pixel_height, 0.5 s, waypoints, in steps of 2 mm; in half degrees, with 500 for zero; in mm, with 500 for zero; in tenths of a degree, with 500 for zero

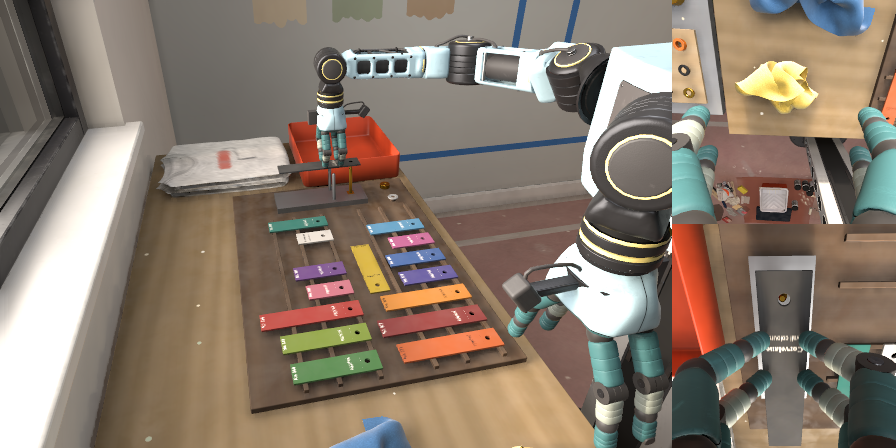R -17 508 1093, 0 100 0, 21 0 -98, 21, tips 19 -18 130, 19 19 130, -19 19 130, -19 -18 130. L 216 362 313, 0 100 0, -25 0 97, 112, tips 19 66 131, 19 -66 131, -19 -66 131, -19 66 131. Base. Camera 1434, -1 54 84, 100 1 0

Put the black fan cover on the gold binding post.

R330167451500499500485t500507498i500489496m500489496r500512496 L573370536 B500500500
